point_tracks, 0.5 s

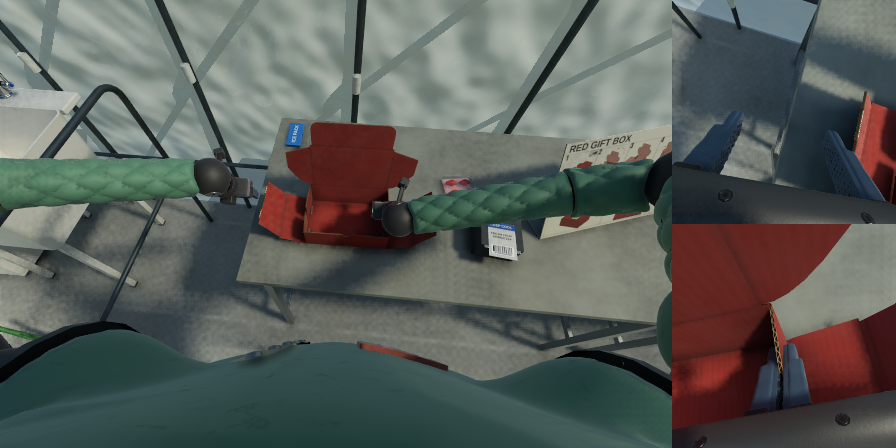R 162 -60 933, 3 -23 97, 100 4 -2, 2. L -285 -90 891, 2 9 100, 100 5 -3, 76. Base. Head 3 60. Camera 832, 0 -50 -87
0: (392.5, 211.1, 0.816)
1: (382.8, 203.8, 0.933)
2: (389.8, 204.1, 0.933)
10: (224.9, 184.6, 0.772)
11: (256.3, 194.0, 0.890)
12: (224.7, 192.4, 0.892)
base: (0.000, 0.000, 0.000)
head: (0.056, 1.042)

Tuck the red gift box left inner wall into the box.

0: (392.3, 211.8, 0.824)
1: (383.0, 205.3, 0.942)
2: (389.3, 205.6, 0.942)
10: (228.6, 191.7, 0.799)
11: (258.6, 199.8, 0.918)
12: (227.9, 198.2, 0.920)
head: (0.054, 1.041)
